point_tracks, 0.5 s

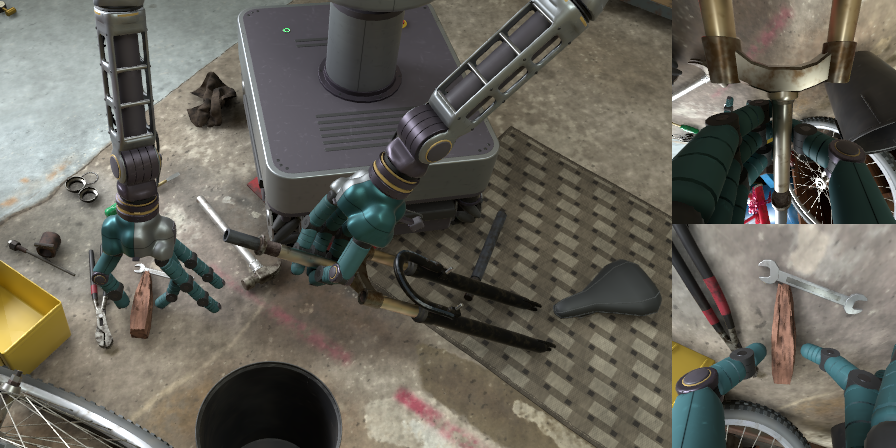R -427 163 1613, -11 81 57, 99 3 16, 54, tips 0 -43 231, 37 165 206, 0 39 234, -37 157 213. L -34 88 1386, -53 68 51, 20 68 -70, 0, tips 0 11 231, 37 -5 233, 0 -11 235, -37 -4 234. Camera 1402, 7 -64 -76
0: (139.3, 254.2, 1.545)
1: (124.1, 296.9, 1.608)
2: (158.6, 297.3, 1.619)
3: (0.000, -0.043, 0.231)
4: (0.037, 0.165, 0.206)
5: (0.000, 0.039, 0.234)
6: (-0.037, 0.157, 0.213)
10: (351.2, 226.5, 1.325)
11: (318.0, 273.2, 1.379)
12: (316.1, 265.5, 1.393)
13: (0.000, 0.011, 0.231)
14: (0.037, -0.005, 0.233)
15: (0.000, -0.011, 0.235)
16: (-0.037, -0.004, 0.234)

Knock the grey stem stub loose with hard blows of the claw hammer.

0: (139.3, 254.0, 1.545)
1: (127.9, 296.7, 1.609)
2: (154.8, 297.1, 1.618)
3: (0.000, -0.034, 0.232)
4: (0.037, 0.164, 0.207)
5: (0.000, 0.031, 0.235)
6: (-0.037, 0.164, 0.206)
10: (352.1, 225.1, 1.322)
11: (318.7, 271.9, 1.377)
12: (316.7, 264.2, 1.391)
13: (0.000, -0.005, 0.223)
14: (0.037, 0.001, 0.231)
15: (0.000, 0.001, 0.230)
16: (-0.037, 0.006, 0.229)
